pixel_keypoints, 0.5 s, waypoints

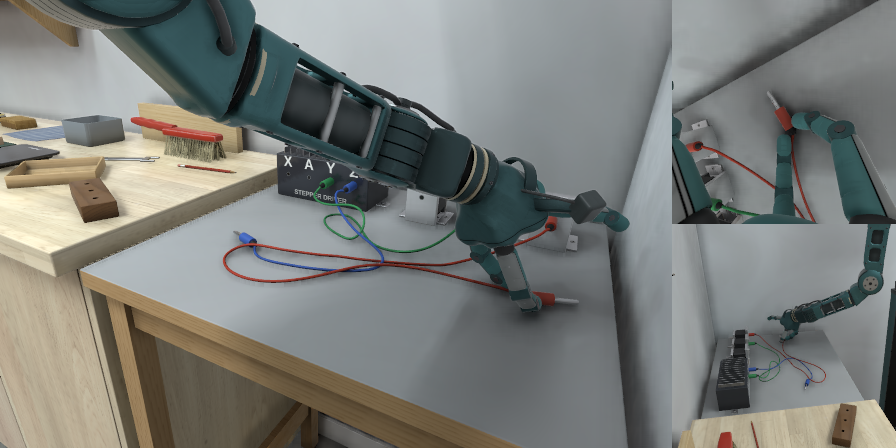R 222 71 489, 48 77 41, -86 50 6, 86, tips 0 -116 131, 17 10 153, -17 10 153. Base. Camera 271, 1 -92 -39

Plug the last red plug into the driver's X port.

R657470502722568504661619500t500500499i488494495m515491492
